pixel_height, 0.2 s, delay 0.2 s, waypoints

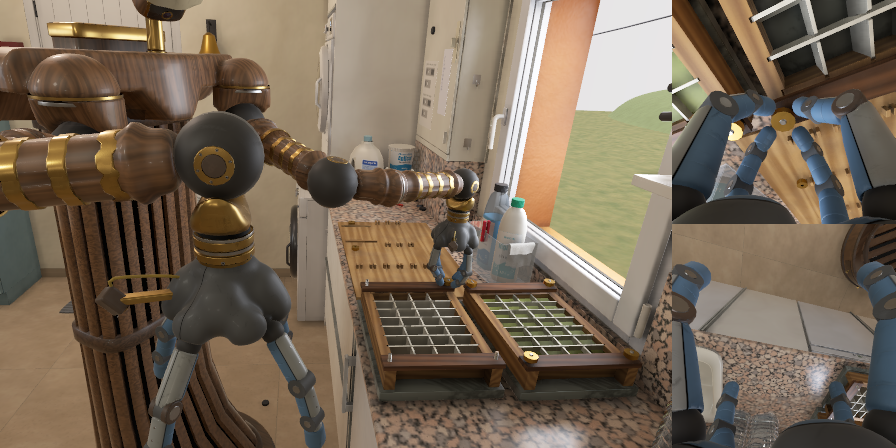R -105 374 411, 0 100 0, 45 0 89, 195, tips 0 -110 179, 109 0 179, 0 109 179, -109 0 179. L 348 584 1143, -1 100 0, -89 0 -46, 35, tips 0 28 179, 27 0 178, 0 -27 178, -28 0 179. Base. Camera 697, 1 35 94, 100 -4 0

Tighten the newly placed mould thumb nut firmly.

R231396323500500500500r500500500 L447277114500452499499t500500501i500500500m500500500r501500500 B500500500
